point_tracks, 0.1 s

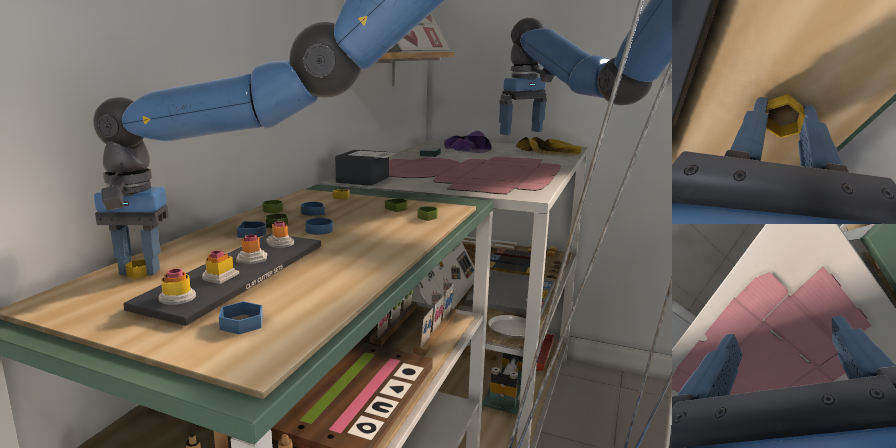R 462 -238 1438, 2 96 28, -89 15 -43, 94. L -311 66 914, 2 96 28, -99 -1 10, 34. Base. Camera 335, -2 -96 -28
0: (523.9, 77.8, 1.405)
1: (537.5, 125.8, 1.463)
2: (503.0, 129.2, 1.413)
10: (128.7, 190.5, 0.880)
11: (121.6, 264.3, 0.917)
12: (154.6, 264.8, 0.911)
base: (0.000, 0.000, 0.000)

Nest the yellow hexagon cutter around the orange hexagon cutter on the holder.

0: (523.9, 77.8, 1.405)
1: (537.5, 125.8, 1.463)
2: (503.0, 129.2, 1.414)
10: (128.4, 190.8, 0.881)
11: (122.5, 264.6, 0.917)
12: (153.1, 265.0, 0.912)
